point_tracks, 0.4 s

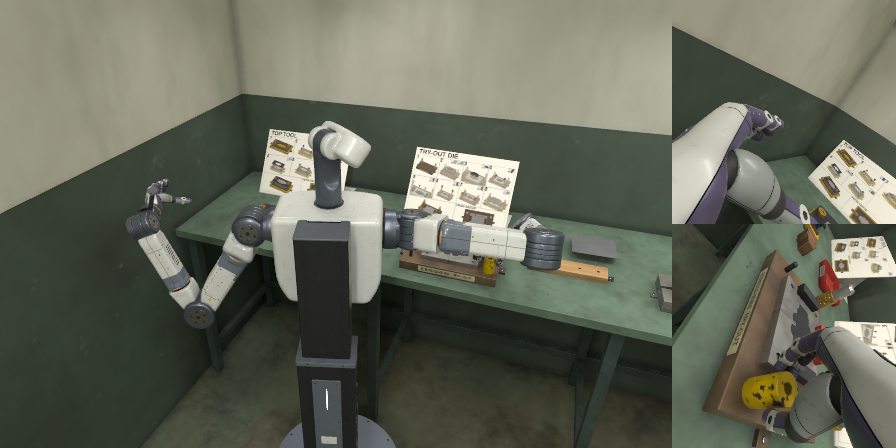R 526 125 1754, 15 68 72, -84 -30 45, 39, tips 15 19 125, 24 73 126, 6 72 125, -10 42 56, -22 42 51. L -514 -104 1659, 57 -20 80, 75 53 -40, 96, tips 15 12 123, 21 -106 124, 4 -106 125, -13 -107 122, -28 -104 102. Base. Camera 1075, -3 -87 -50
0: (491.5, 236.2, 1.669)
1: (497.5, 262.3, 1.741)
2: (480.7, 256.7, 1.768)
3: (0.015, 0.019, 0.125)
4: (0.024, 0.073, 0.126)
5: (0.006, 0.072, 0.125)
6: (-0.010, 0.042, 0.056)
7: (-0.022, 0.042, 0.051)
10: (143.7, 196.9, 1.564)
11: (187.2, 200.0, 1.636)
12: (164.8, 181.9, 1.682)
13: (0.015, 0.012, 0.123)
14: (0.021, -0.106, 0.124)
15: (0.004, -0.106, 0.125)
16: (-0.013, -0.107, 0.122)
17: (-0.028, -0.104, 0.102)
base: (0.000, 0.000, 0.000)

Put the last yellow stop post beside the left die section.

0: (491.5, 236.2, 1.668)
1: (499.5, 263.0, 1.738)
2: (478.7, 256.0, 1.771)
3: (0.015, 0.013, 0.124)
4: (0.023, 0.080, 0.126)
5: (0.006, 0.080, 0.125)
6: (-0.010, 0.041, 0.063)
7: (-0.021, 0.040, 0.058)
10: (143.6, 196.9, 1.563)
11: (187.1, 200.0, 1.636)
12: (164.7, 181.9, 1.682)
